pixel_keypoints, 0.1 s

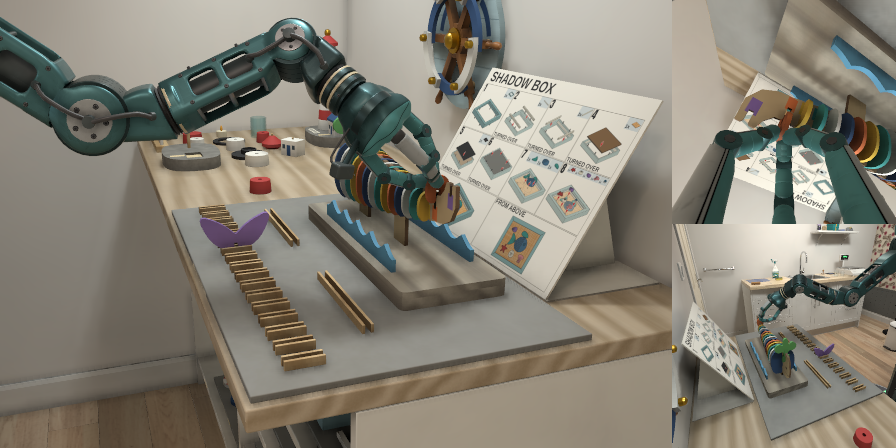R 125 -64 948, 67 60 43, -32 -29 90, 1, tips 0 -13 151, 6 3 148, -6 3 149. Base. Camera 406, 0 -95 -32

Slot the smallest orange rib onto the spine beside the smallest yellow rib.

R533351504597443497586434510t500523485i479488483m521487482
